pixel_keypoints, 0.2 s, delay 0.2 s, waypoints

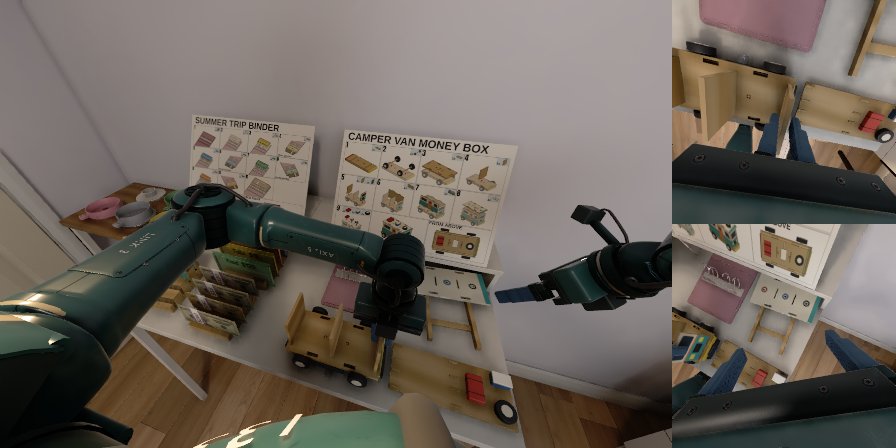R 351 114 443, -19 38 90, 93 -22 29, 110. L 88 215 465, -1 78 62, 96 18 -22, 16. Base. Head 16 39. Camera 567, 0 -78 -62

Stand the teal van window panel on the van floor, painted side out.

R767572501664609499712576502 L541577458 B499500500 E500500
